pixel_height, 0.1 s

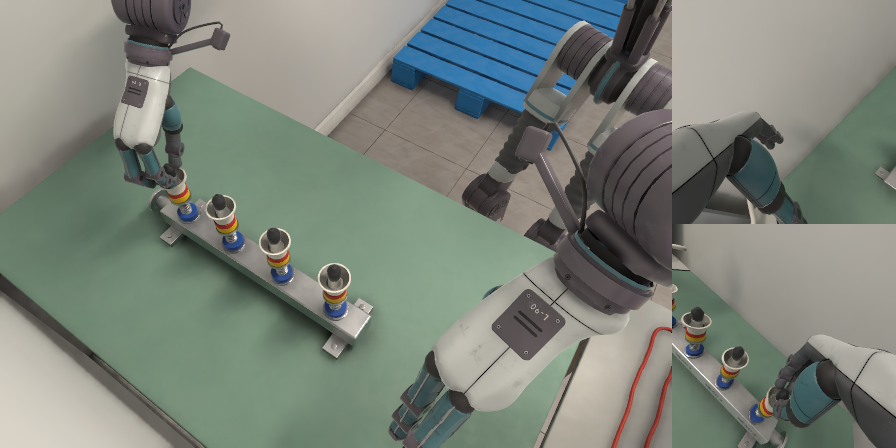R -283 608 516, -1 100 0, -37 0 -93, 17, tips 21 39 154, 33 76 155, 9 77 154. L 111 472 132, 0 100 0, 77 0 64, 119, tips 21 13 152, 30 -130 154, 6 -130 154. Base. Camera 794, -1 83 55, 100 2 0

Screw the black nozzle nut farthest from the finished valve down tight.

R166167187500500500495t500501500i500494500m500495501
